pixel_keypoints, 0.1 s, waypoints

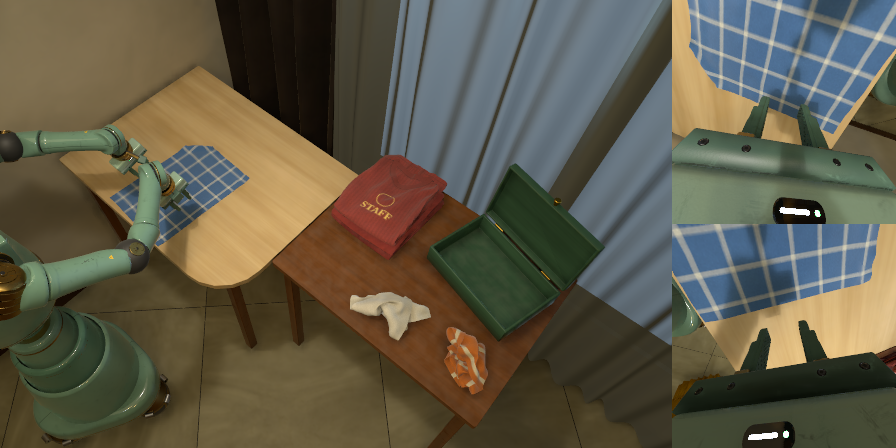R -509 -73 1789, 16 34 93, 64 -75 16, 40. L -666 -190 1862, 17 34 93, -64 75 -16, 40. Base. Camera 1615, 2 -54 -84

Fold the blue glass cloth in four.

R331444501341476501354456501 L290392501302426501314407501 B491500500
